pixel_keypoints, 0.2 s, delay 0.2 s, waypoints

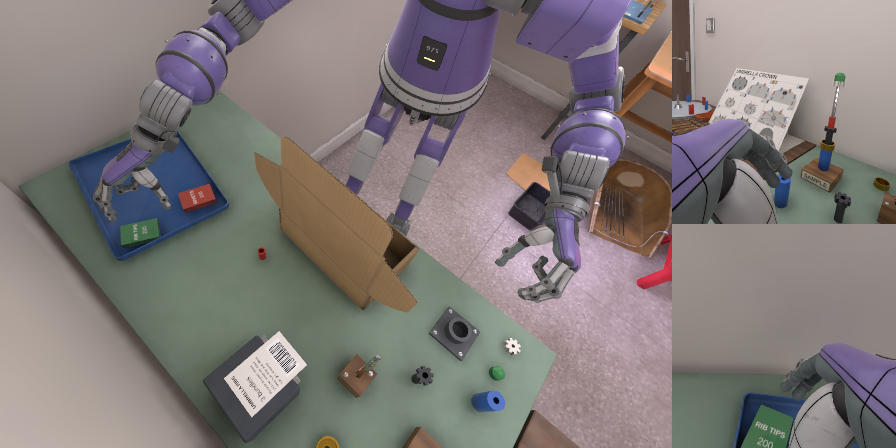R -404 -32 679, -3 77 63, -93 21 -30, 86, tips 15 -3 125, 24 97 126, 6 97 126, -10 40 66. L 318 92 587, -70 61 37, -25 -69 68, 54, tips 15 -12 124, 24 -81 125, 7 -81 126, -10 -40 66. Base. Camera 686, 11 -52 -85

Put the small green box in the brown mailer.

R266408496323475497263495499t500499500i500500500m500500500r500501499 L742517501663551504690604498t500500500m500499500r500500500 B500500500
